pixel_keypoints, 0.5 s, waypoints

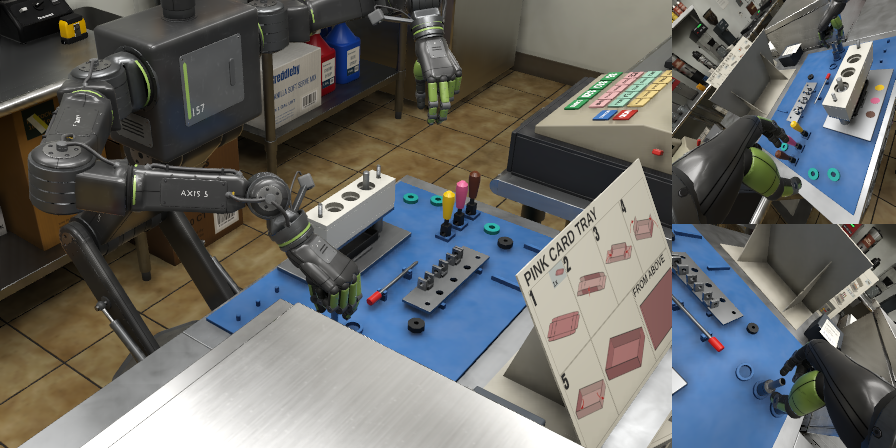R -3 135 1294, -1 84 55, 92 22 -32, 16, tips 15 25 125, 16 68 126, 6 43 74, -10 40 66, -22 39 60. L 183 -226 1606, -1 84 54, -30 -52 80, 55, tips 15 -12 125, 24 -82 125, 6 -82 125, -10 -40 66, -21 -39 60. Base. Camera 908, 0 -84 -55

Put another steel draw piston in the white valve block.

R499539503488625503508634503t500501500i500500500m500500499r500500500l500500499 L595243500582317502598342499t500499500i500501500m500500500r500500500l501500499 B500499500
